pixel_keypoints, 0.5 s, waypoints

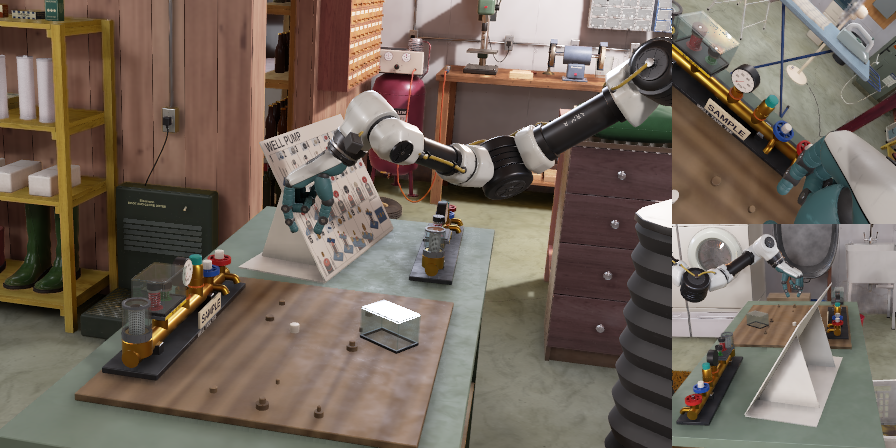R -53 3 1505, -4 96 28, -99 -8 12, 14, tips 15 26 125, 15 67 126, 6 43 74, -10 40 66, -22 40 59. Base. Camera 1482, 4 -96 -28

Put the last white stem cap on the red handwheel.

R472400501478501501462499501t500500500i500500500m500500499r500500500l500500500 B516507541
